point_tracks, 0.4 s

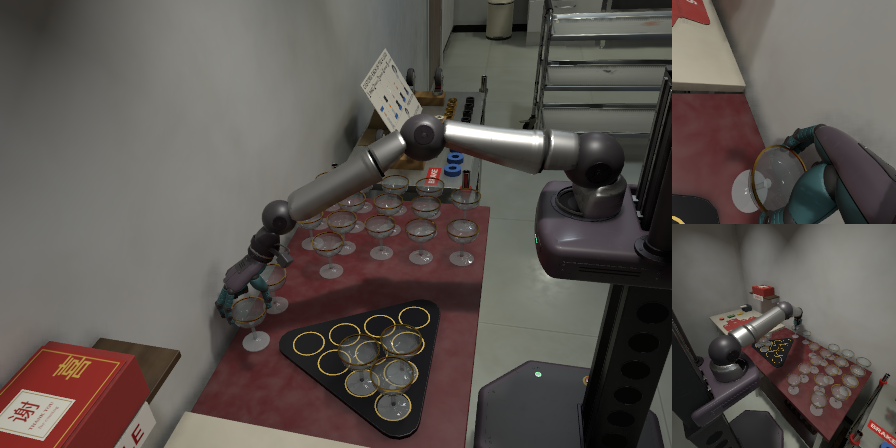R -200 198 1275, 10 83 55, -91 30 -28, 75, tips 15 3 125, 24 92 126, 6 93 125, -9 40 60, -21 39 55. Base. Camera 960, -9 -83 -56
0: (237.7, 268.2, 1.208)
1: (267.5, 302.1, 1.288)
2: (228.0, 316.2, 1.262)
3: (0.015, 0.003, 0.125)
4: (0.024, 0.092, 0.126)
5: (0.006, 0.093, 0.125)
6: (-0.009, 0.040, 0.060)
7: (-0.021, 0.039, 0.055)
base: (0.000, 0.000, 0.000)

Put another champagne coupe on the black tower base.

0: (261.1, 255.5, 1.173)
1: (287.7, 293.5, 1.247)
2: (252.8, 302.9, 1.232)
3: (0.016, 0.023, 0.125)
4: (0.023, 0.082, 0.126)
5: (0.006, 0.082, 0.124)
6: (-0.009, 0.041, 0.057)
7: (-0.021, 0.040, 0.053)
